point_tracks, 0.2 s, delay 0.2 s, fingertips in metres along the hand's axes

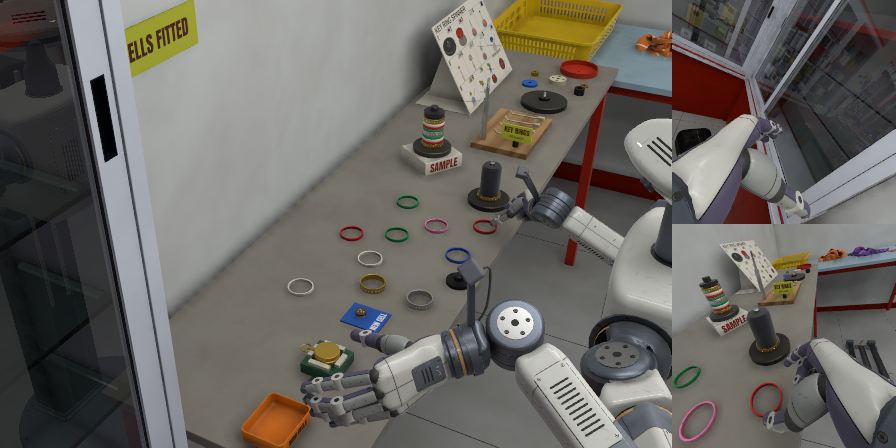R 412 -26 2007, -61 36 71, 54 -47 70, 48, tips 15 3 124, 15 90 126, 6 44 74, -10 40 66, -22 39 59. L 0 173 1010, -82 1 57, 50 -47 73, 96, tips 15 12 123, 21 -106 124, 4 -106 125, -13 -107 122, -28 -104 102. Base. Camera 1127, -1 -84 -54
0: (539.5, 193.8, 1.922)
1: (495.9, 218.9, 1.983)
2: (506.8, 206.2, 2.031)
3 thumb: (0.015, 0.003, 0.124)
4 index: (0.015, 0.090, 0.126)
5 middle: (0.006, 0.044, 0.074)
6 ring: (-0.010, 0.040, 0.066)
7 little: (-0.022, 0.039, 0.059)
10: (420.0, 370.8, 0.942)
11: (357.4, 335.1, 1.052)
12: (310.9, 390.9, 0.968)
13 thumb: (0.015, 0.012, 0.123)
14 index: (0.021, -0.106, 0.124)
15 middle: (0.004, -0.106, 0.125)
16 ring: (-0.013, -0.107, 0.122)
17 little: (-0.028, -0.104, 0.102)
base: (0.000, 0.000, 0.000)

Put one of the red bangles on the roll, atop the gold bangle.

0: (536.5, 197.6, 1.923)
1: (493.0, 222.8, 1.984)
2: (504.0, 209.9, 2.032)
3 thumb: (0.015, 0.004, 0.124)
4 index: (0.015, 0.091, 0.126)
7 little: (-0.021, 0.039, 0.058)
10: (419.9, 370.4, 0.942)
11: (357.5, 334.8, 1.053)
12: (310.8, 390.4, 0.969)
